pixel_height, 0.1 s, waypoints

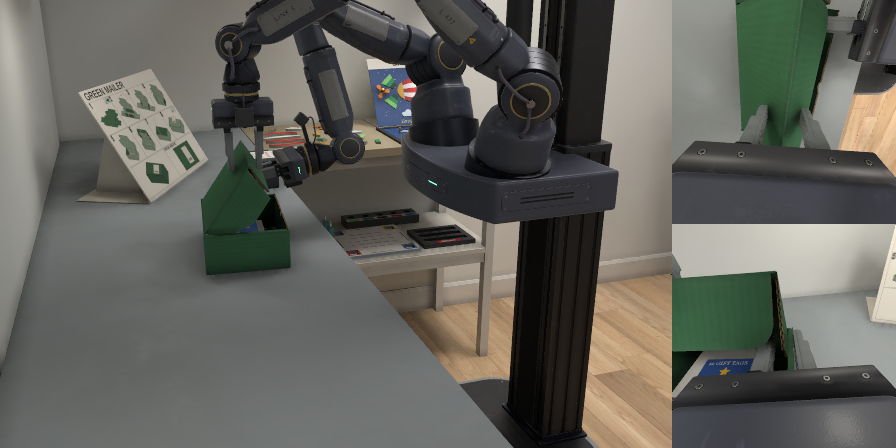R -195 410 1498, -95 19 -23, -24 -1 97, 22. L -178 350 1376, -1 100 0, 98 0 21, 41. Base. Camera 530, 0 33 95, 100 2 0

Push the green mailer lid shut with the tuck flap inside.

R244175120500500499500 L244162180499500501496 B500500500
